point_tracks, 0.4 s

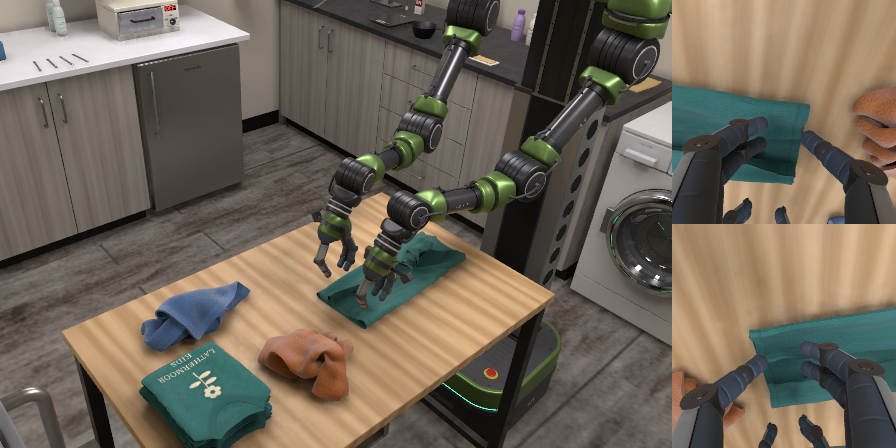R -1 107 1553, 3 87 49, 74 -35 57, 33, tips 0 -26 145, 12 24 147, -12 24 147. L 84 173 1474, -12 78 61, -67 39 -63, 34, tips 0 26 146, 12 -25 147, -12 -25 147. Base. Camera 1851, 5 -83 -56
0: (333.4, 224.3, 1.494)
1: (326.7, 270.9, 1.538)
2: (342.7, 262.5, 1.568)
3: (0.000, -0.026, 0.145)
4: (0.012, 0.024, 0.147)
5: (-0.012, 0.024, 0.147)
10: (379.6, 258.8, 1.401)
11: (363.7, 302.4, 1.457)
12: (378.3, 291.8, 1.491)
13: (0.000, 0.026, 0.146)
14: (0.012, -0.025, 0.147)
15: (-0.012, -0.025, 0.147)
base: (0.000, 0.000, 0.000)

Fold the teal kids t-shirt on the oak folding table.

0: (330.7, 238.2, 1.495)
1: (323.9, 284.4, 1.539)
2: (340.0, 275.9, 1.569)
3: (0.000, -0.025, 0.146)
4: (0.012, 0.025, 0.147)
5: (-0.012, 0.024, 0.146)
10: (376.6, 267.5, 1.412)
11: (360.9, 310.4, 1.469)
12: (375.4, 299.8, 1.503)
14: (0.012, -0.024, 0.147)
